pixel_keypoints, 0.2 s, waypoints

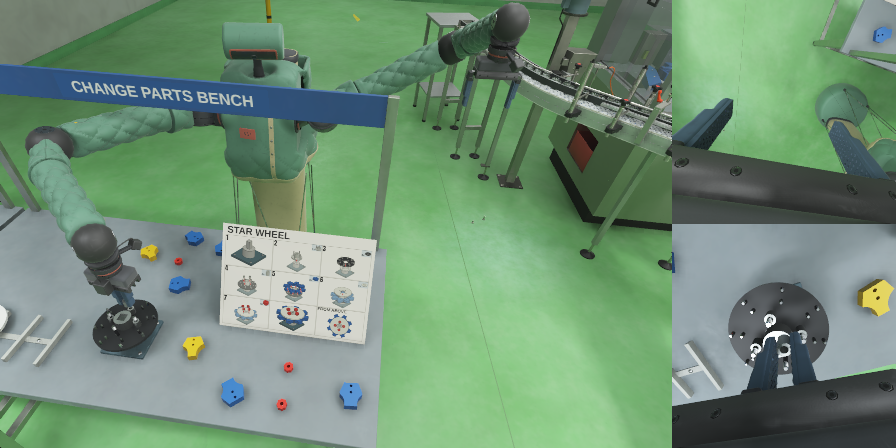R -544 198 1005, -2 75 66, 97 17 -15, 15. L 429 -347 1108, -3 75 66, -100 -6 2, 110. Base. Camera 970, 3 -75 -66

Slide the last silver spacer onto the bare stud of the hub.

R259588466273634466281635470 L661253500625316500671319500 B500500500
